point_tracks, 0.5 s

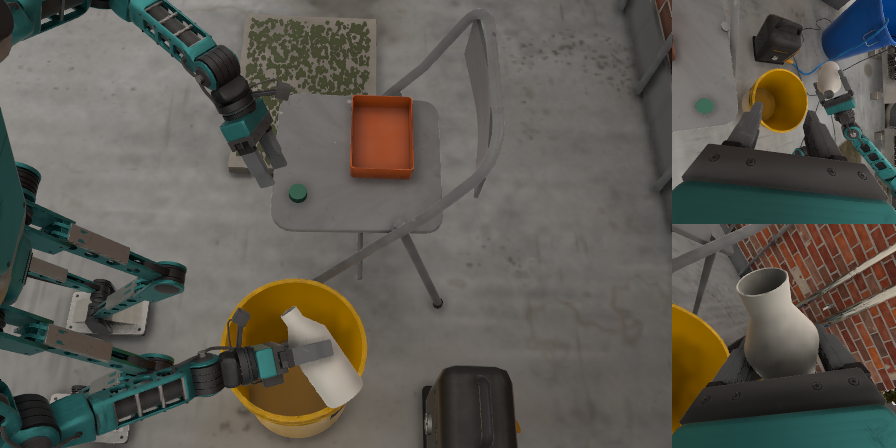R -32 225 1270, 94 -18 30, 29 -9 -95, 80. L -117 -97 1267, 40 80 45, -27 57 -78, 58. Camera 1807, 2 -45 -89
0: (254.0, 361.6, 1.234)
1: (310.7, 343.6, 1.318)
2: (325.2, 347.9, 1.222)
10: (240.6, 112.5, 1.214)
11: (263.3, 180.8, 1.237)
12: (277.8, 159.1, 1.298)

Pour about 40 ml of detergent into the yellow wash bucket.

0: (256.0, 371.0, 1.261)
1: (319.8, 366.6, 1.318)
2: (322.8, 358.0, 1.235)
10: (225.0, 108.1, 1.179)
11: (243.7, 180.2, 1.196)
12: (279.2, 156.7, 1.223)
